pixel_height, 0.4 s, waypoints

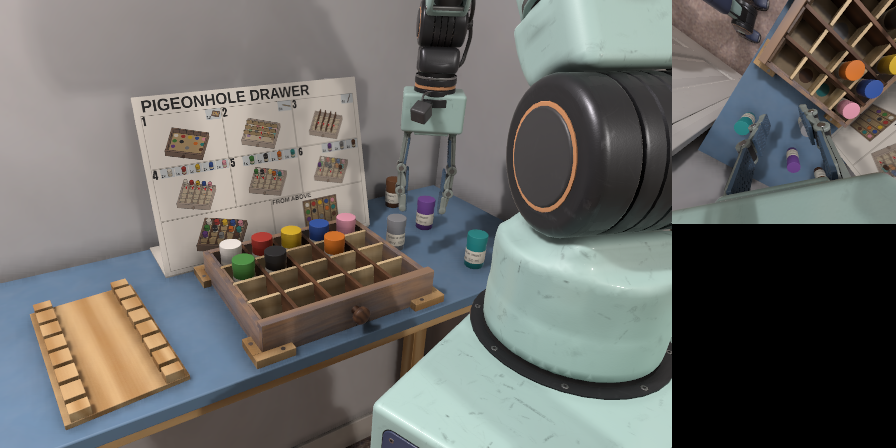R 155 354 823, -1 100 -1, -99 -1 12, 52. Camera 489, 1 44 90, 100 -2 0

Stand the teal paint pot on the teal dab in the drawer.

R476203122500500499500
